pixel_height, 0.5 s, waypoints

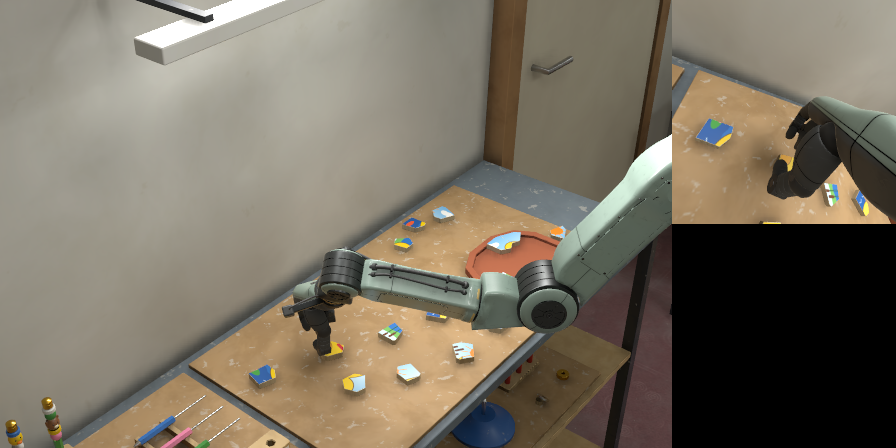R -70 1165 1401, 1 100 0, -36 0 93, 25, tips 22 25 129, 22 87 131, 8 52 89, -14 48 80. Base. Camera 1227, -1 54 84, 100 2 0

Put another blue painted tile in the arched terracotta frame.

R268361047499474501499t500500500i500500500m500500500r500501499 B500500500
